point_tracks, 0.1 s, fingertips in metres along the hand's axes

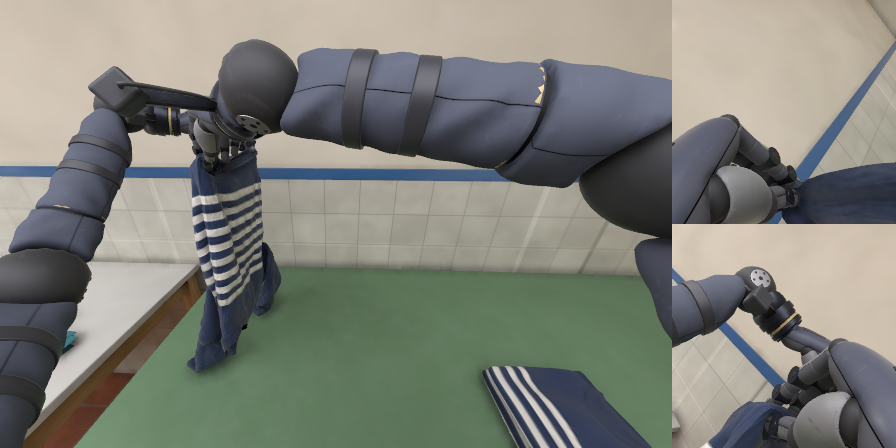R -213 -107 372, -43 50 75, -49 -83 27, 0, tips 17 40 125, 23 56 127, 3 53 126, -12 47 122, -27 49 109. L -206 -176 527, 58 54 61, -64 76 -7, 0, tips 15 -45 125, 22 -51 126, 4 -53 127, -12 -47 122, -27 -49 109. Head 7 24. Camera 554, 0 -91 -41
0: (206.8, 90.0, 0.282)
1: (209.2, 163.0, 0.370)
2: (205.2, 154.0, 0.375)
3 thumb: (0.017, 0.040, 0.125)
4 index: (0.023, 0.056, 0.127)
5 middle: (0.003, 0.053, 0.126)
6 ring: (-0.012, 0.047, 0.122)
7 little: (-0.027, 0.049, 0.109)
10: (198.9, 103.9, 0.454)
11: (244.4, 151.2, 0.526)
12: (250.1, 144.9, 0.528)
13 thumb: (0.015, -0.045, 0.125)
14 index: (0.022, -0.051, 0.126)
15 middle: (0.004, -0.053, 0.127)
16 ring: (-0.012, -0.047, 0.122)
17 little: (-0.027, -0.049, 0.109)
head: (0.122, 0.421)

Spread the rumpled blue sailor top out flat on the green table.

0: (226.9, 111.2, 0.290)
1: (227.2, 180.1, 0.377)
2: (223.5, 171.4, 0.384)
3 thumb: (0.019, 0.075, 0.107)
4 index: (0.019, 0.034, 0.117)
5 middle: (0.005, 0.043, 0.120)
10: (215.4, 118.5, 0.462)
11: (257.3, 163.8, 0.534)
12: (263.0, 157.6, 0.536)
13 thumb: (0.019, -0.078, 0.108)
14 index: (0.019, -0.032, 0.117)
15 middle: (0.005, -0.041, 0.120)
17 little: (-0.027, -0.048, 0.109)
head: (0.121, 0.423)
